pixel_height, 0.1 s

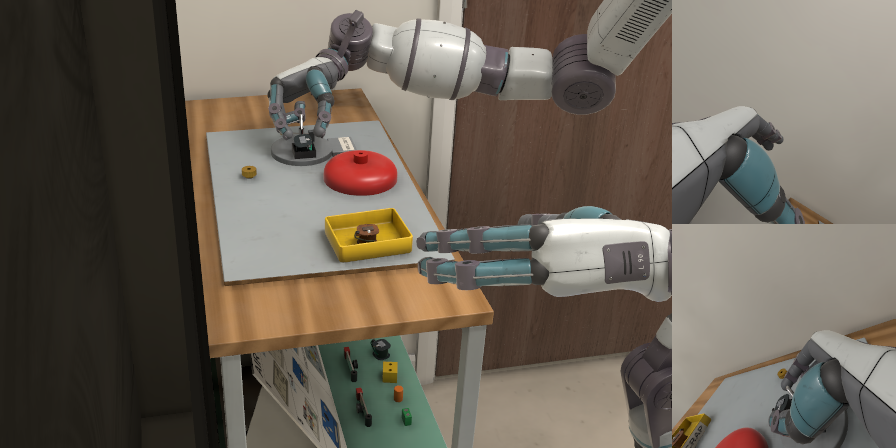R -57 623 1384, 13 45 -88, -99 -1 -15, 20, tips 23 29 153, 23 85 155, 9 56 83. L 148 441 725, -63 33 70, 77 16 61, 119, tips 21 13 152, 30 -130 154, 6 -130 154. Base. Camera 684, 0 51 86, 100 0 0

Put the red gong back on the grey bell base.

R299109088500500500516t499488500i499513499m500500506 L486237242 B500500500
